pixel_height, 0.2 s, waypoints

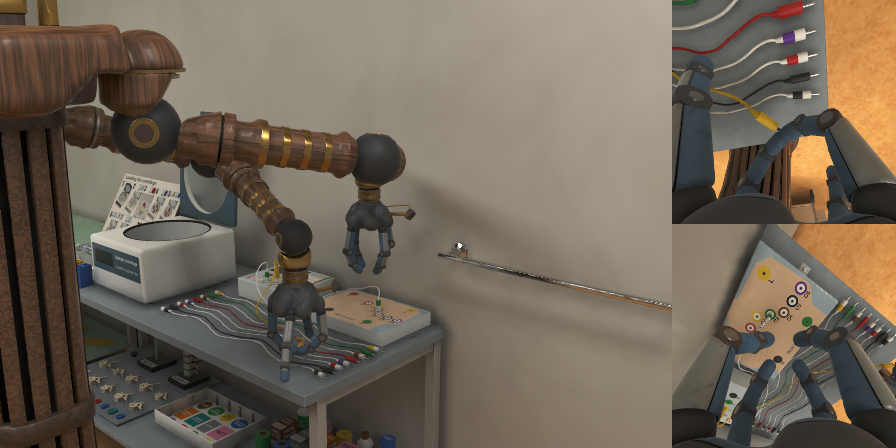R 82 575 1861, 0 100 -1, -83 -1 -56, 45, tips 0 -32 179, 32 0 179, 0 32 179, -32 0 179. L -98 697 1564, 1 100 0, 98 -1 -18, 0, tips 0 8 163, 124 0 174, 0 -8 163, -121 0 174. Base. Camera 755, 0 24 97, 100 1 0

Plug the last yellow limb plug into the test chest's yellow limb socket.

R368264180500500500499t500500500i500500500m500500500r500500500 L297335102500501500501t500483484i499500501m500527473r505500503 B500500500
